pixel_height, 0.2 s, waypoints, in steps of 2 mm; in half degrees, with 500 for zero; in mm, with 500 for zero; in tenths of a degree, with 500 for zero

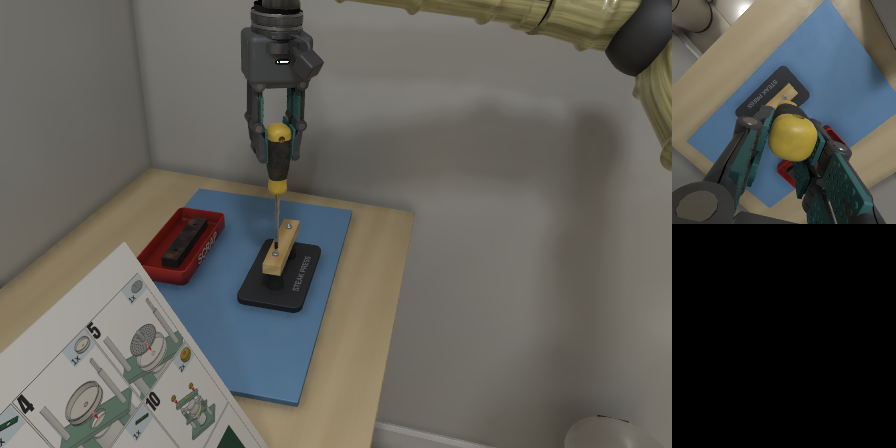R -64 296 682, -1 100 -1, -94 -1 -35, 31. Base. Camera 1360, 4 53 85, 100 -7 0

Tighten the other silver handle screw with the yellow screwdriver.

R274141532500500500491 B500500500
